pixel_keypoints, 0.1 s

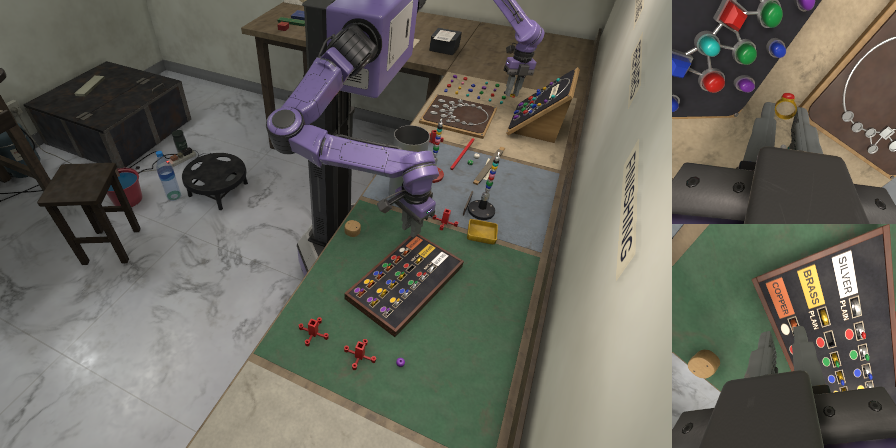R 197 10 1161, 5 64 77, 60 59 -54, 20. L 665 -498 1682, -5 78 62, -100 -3 -5, 20. Base. Camera 930, -1 -71 -70

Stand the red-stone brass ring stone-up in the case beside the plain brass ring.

R590432510583465516591482517 L678260464666311459671312458
